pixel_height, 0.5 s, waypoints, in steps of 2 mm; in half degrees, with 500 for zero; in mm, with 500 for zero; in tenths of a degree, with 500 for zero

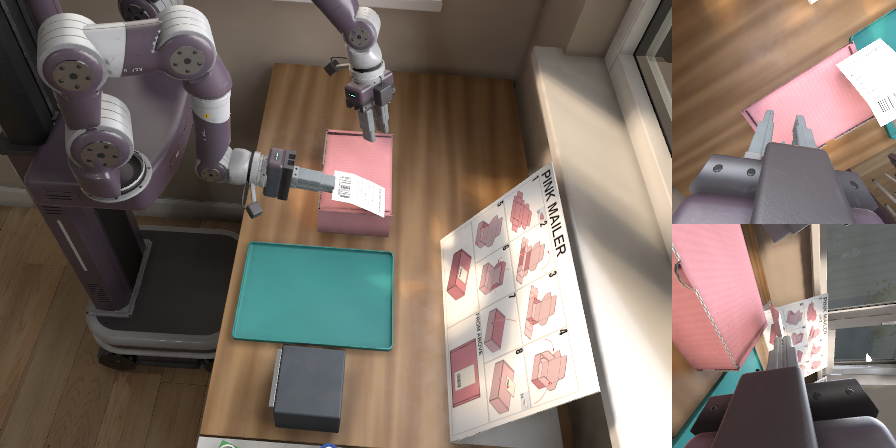R 17 886 765, 98 16 -8, 16 -99 -1, 0. L 115 884 912, 19 96 -21, -71 -1 -70, 30. Base. Camera 1766, 3 80 60, 100 -4 0

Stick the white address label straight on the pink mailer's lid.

R330157435500499501499 L376129441501506499500 B500500500
